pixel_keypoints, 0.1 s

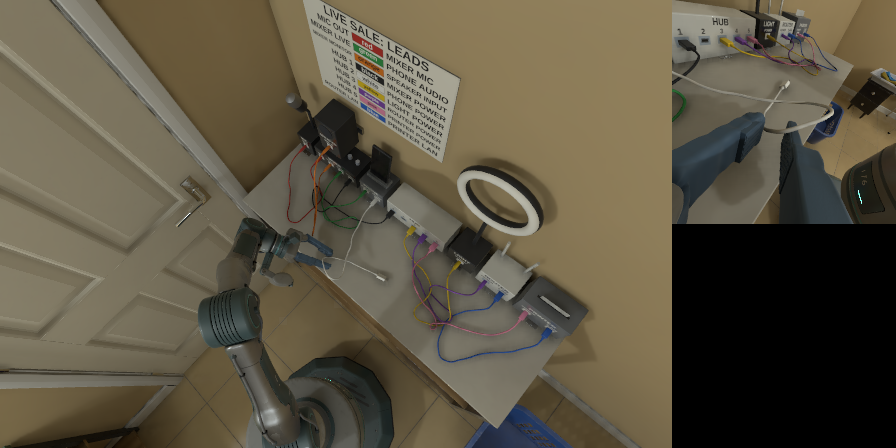R -28 122 1205, 90 37 22, -29 90 -33, 24. Base. Camera 2046, -14 -37 -92

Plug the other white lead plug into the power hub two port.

R444531497 B500500500
